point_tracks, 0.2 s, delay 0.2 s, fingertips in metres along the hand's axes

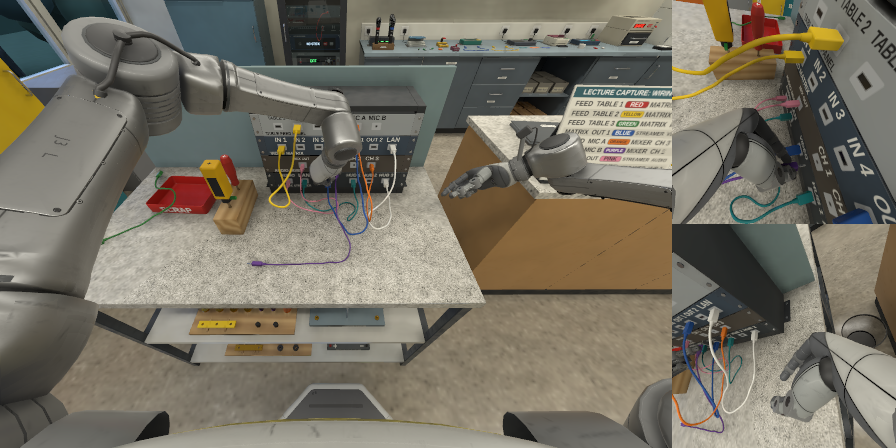R 322 -87 632, -85 52 11, 0 -21 98, 14, tips 15 29 134, 16 72 136, 7 47 80, -11 43 71. L -6 -159 706, 39 0 92, 87 -34 -37, 1, tips 16 -36 135, 18 -57 135, 7 -49 67, -11 -46 60. Base. Head 0 48. Camera 1411, 0 -67 -75
0: (488.3, 168.9, 0.619)
1: (452.2, 192.6, 0.615)
2: (446.1, 191.7, 0.649)
3 thumb: (0.015, 0.029, 0.134)
4 index: (0.016, 0.072, 0.136)
5 middle: (0.007, 0.047, 0.080)
6 ring: (-0.011, 0.043, 0.071)
10: (314.9, 163.0, 0.595)
11: (335.8, 171.0, 0.702)
12: (330.1, 173.8, 0.710)
13 thumb: (0.016, -0.036, 0.135)
14 index: (0.018, -0.057, 0.135)
15 middle: (0.007, -0.049, 0.067)
16 ring: (-0.011, -0.046, 0.060)
base: (0.000, 0.000, 0.000)
head: (0.001, 0.836)

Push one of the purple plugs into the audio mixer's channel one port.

0: (488.5, 168.9, 0.618)
1: (452.2, 192.6, 0.615)
2: (446.2, 191.6, 0.649)
4 index: (0.016, 0.072, 0.135)
5 middle: (0.007, 0.047, 0.079)
10: (315.1, 162.5, 0.597)
11: (335.9, 170.4, 0.703)
12: (330.5, 173.1, 0.711)
13 thumb: (0.022, -0.052, 0.130)
14 index: (0.021, -0.042, 0.129)
15 middle: (0.007, -0.049, 0.068)
16 ring: (-0.011, -0.047, 0.060)
head: (0.001, 0.833)
